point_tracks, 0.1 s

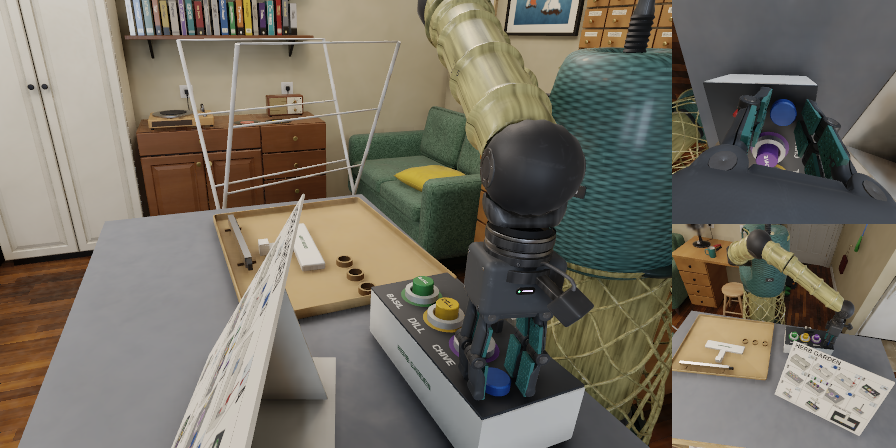R 178 162 503, 0 92 38, -100 3 -8, 42. Base. Camera 1317, 0 -92 -39
0: (511.7, 273.4, 0.457)
1: (522.7, 366.9, 0.505)
2: (468.3, 370.3, 0.500)
base: (0.000, 0.000, 0.000)

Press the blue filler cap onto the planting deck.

0: (512.0, 273.9, 0.457)
1: (523.0, 367.3, 0.505)
2: (468.6, 370.8, 0.500)
